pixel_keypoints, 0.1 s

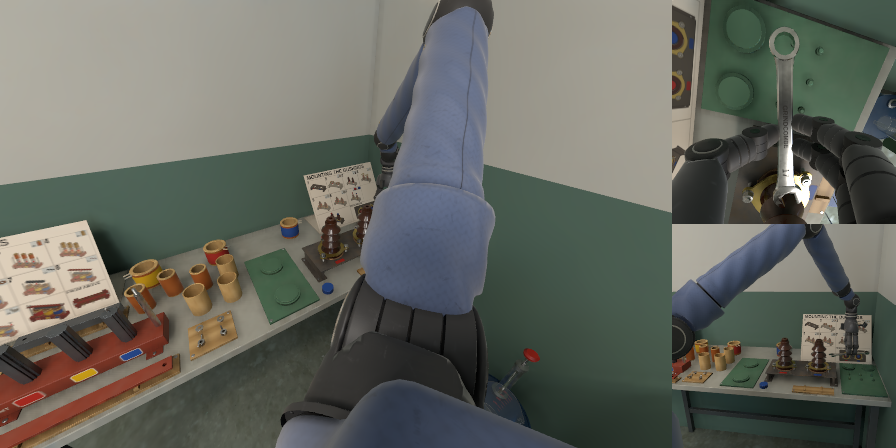R 238 -71 1064, 5 88 48, 69 32 -65, 11, tips 0 -16 175, 15 17 177, -15 19 177. Base. Head -68 32. Camera 643, 0 -84 -53

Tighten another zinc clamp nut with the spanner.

R548452518546486512550488523t500525487i500479491m500482493 B500500500 E501500
